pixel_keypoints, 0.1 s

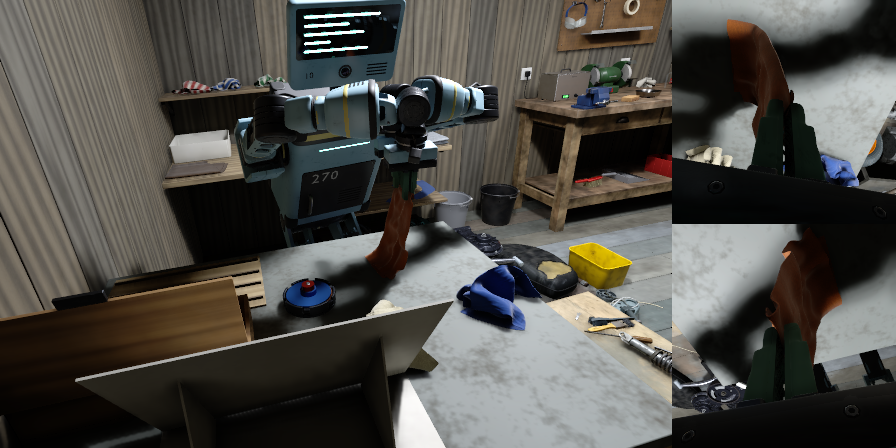R 172 -72 948, 5 84 53, -98 13 -12, 4. L 163 -107 1030, 8 94 34, 99 -12 11, 4. Base. Camera 558, -7 -91 -42

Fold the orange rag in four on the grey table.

R570363505571434505565436505 L554350503559419503553421503 B500500500
